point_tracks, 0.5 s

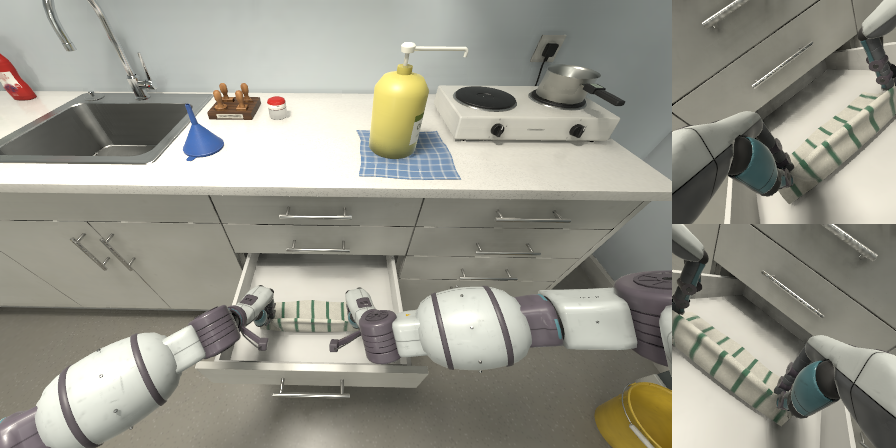R 56 281 788, -1 62 78, -12 -78 62, 0, tips 20 50 154, 31 63 155, 5 60 153. L -205 276 794, 3 62 78, -19 77 -61, 0, tips 21 -46 154, 31 -62 155, 11 -61 155. Base. Head 0 46. Camera 1317, 0 -69 -72
0: (356.7, 301.2, 0.695)
1: (354.3, 320.4, 0.782)
2: (353.1, 313.7, 0.794)
3: (0.020, 0.050, 0.154)
4: (0.031, 0.063, 0.155)
5: (0.005, 0.060, 0.153)
10: (256.6, 298.8, 0.700)
11: (265.7, 318.0, 0.788)
12: (268.0, 311.5, 0.800)
13: (0.021, -0.046, 0.154)
14: (0.031, -0.062, 0.155)
15: (0.011, -0.061, 0.155)
base: (0.000, 0.000, 0.000)
head: (0.001, 0.803)

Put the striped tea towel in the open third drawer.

0: (355.8, 322.3, 0.700)
1: (353.8, 341.2, 0.783)
2: (352.7, 334.3, 0.796)
3: (0.026, 0.088, 0.135)
4: (0.028, 0.036, 0.142)
5: (0.007, 0.050, 0.147)
10: (257.6, 319.1, 0.705)
11: (265.8, 338.3, 0.788)
12: (268.1, 331.6, 0.801)
13: (0.027, -0.086, 0.135)
14: (0.028, -0.035, 0.142)
15: (0.007, -0.048, 0.148)
head: (0.003, 0.802)
